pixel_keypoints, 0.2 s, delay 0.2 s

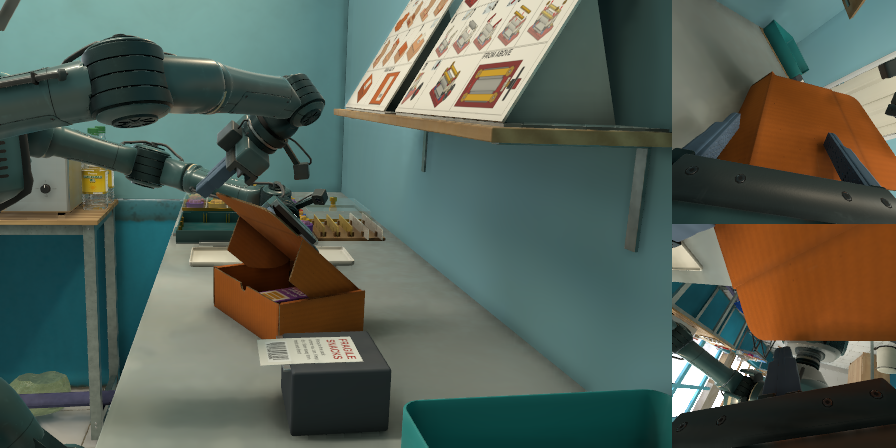R -206 -57 1013, -73 60 33, 14 60 -79, 0. L -68 45 1125, 27 43 -86, -61 -62 -50, 110. Base. Camera 361, 4 -98 -19

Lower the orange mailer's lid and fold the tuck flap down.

R421372498371439498371450498 L447493499437503499483569500 B500500500
